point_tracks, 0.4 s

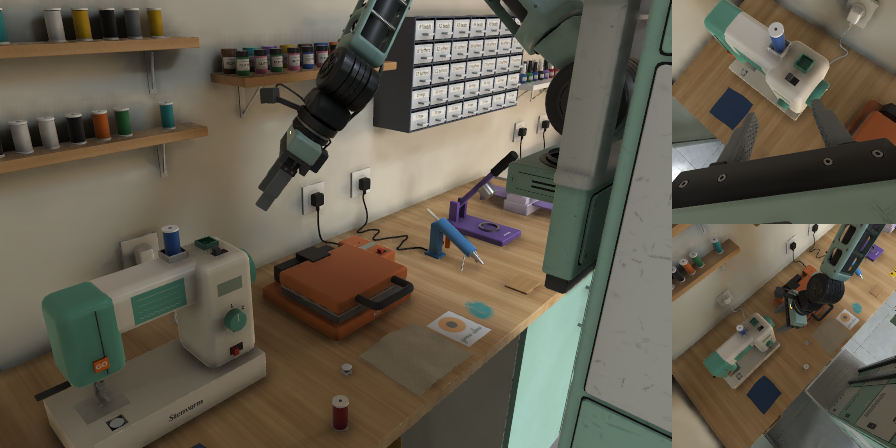R -114 -50 851, -59 75 29, -8 -41 91, 65. Camera 653, 0 -92 -38
0: (307.4, 133.3, 0.816)
1: (263.8, 201.9, 0.812)
2: (266.1, 183.3, 0.890)

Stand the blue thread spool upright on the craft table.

0: (271.1, 183.0, 0.770)
1: (204.7, 230.0, 0.792)
2: (230.6, 210.2, 0.862)
